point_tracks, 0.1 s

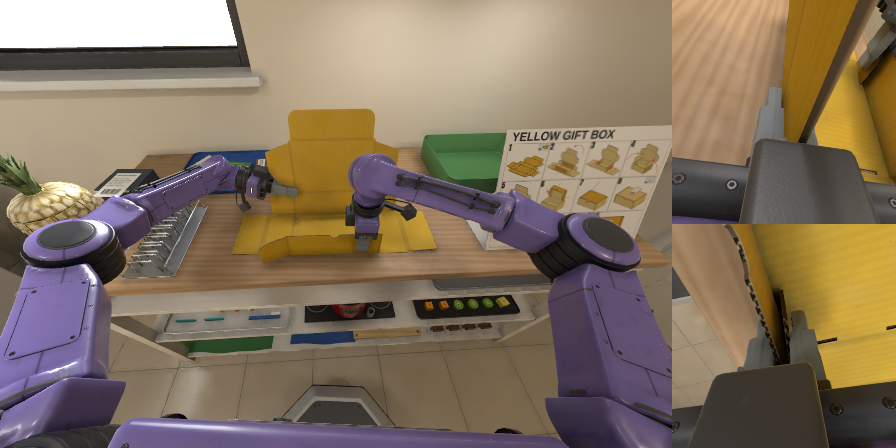R 67 48 576, 0 67 74, 5 -74 67, 14. L -123 -97 655, 96 21 19, 1 63 -77, 6. Base. Head 2 48. Camera 501, 0 -67 -74
0: (366.1, 208.2, 0.486)
1: (361.3, 247.1, 0.564)
2: (360.9, 236.4, 0.587)
10: (250.7, 179.7, 0.632)
11: (292.4, 192.0, 0.645)
12: (293.6, 187.4, 0.665)
base: (0.000, 0.000, 0.000)
head: (0.034, 0.836)

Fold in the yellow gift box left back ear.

0: (358.8, 203.8, 0.497)
1: (355.2, 241.2, 0.578)
2: (355.2, 232.9, 0.597)
10: (247.7, 179.7, 0.632)
11: (289.9, 190.9, 0.650)
12: (290.8, 186.5, 0.664)
